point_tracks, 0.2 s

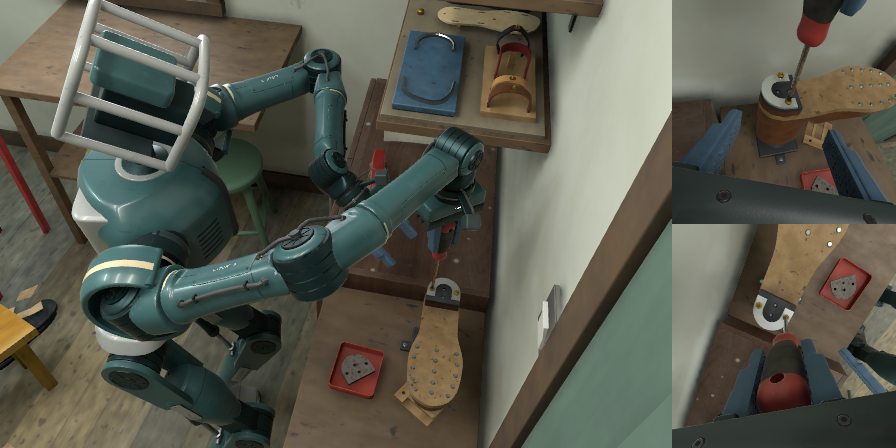R 194 31 1060, 2 69 72, -90 33 -29, 32. L 126 45 1159, 68 72 13, -56 63 -54, 76. Base. Camera 1186, 0 -65 -76
0: (450.6, 191.7, 0.973)
1: (454.6, 235.3, 1.067)
2: (430.2, 244.9, 1.052)
10: (357.8, 201.4, 1.143)
11: (386.1, 261.7, 1.133)
12: (410.6, 230.1, 1.185)
base: (0.000, 0.000, 0.000)

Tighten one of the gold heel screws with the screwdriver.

0: (451.9, 191.7, 0.975)
1: (448.1, 240.9, 1.060)
2: (437.0, 240.6, 1.060)
10: (358.0, 201.5, 1.143)
11: (386.3, 261.8, 1.133)
12: (410.7, 230.3, 1.185)
